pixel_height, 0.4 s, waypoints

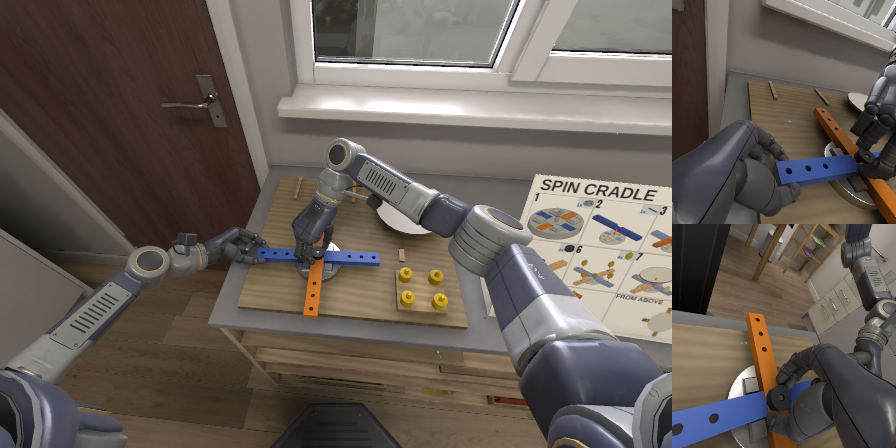R -44 536 365, 0 100 0, -69 0 -73, 36, tips 15 22 125, 23 72 126, 6 72 125, -10 40 66, -21 39 60. L -184 556 374, 80 60 -2, -3 0 -100, 13, tips 16 -27 124, 16 -66 125, 6 -45 63, -10 -43 56, -22 -42 51. Base. Head 0 50. Camera 605, 0 76 65, 100 0 0

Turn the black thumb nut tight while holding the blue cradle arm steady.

R316251069500426500501t500500500i500500500m500500500r500500499l500500500 L261252049500500500487t503480494i503519494m500500500r500500500l501501500 B500500500
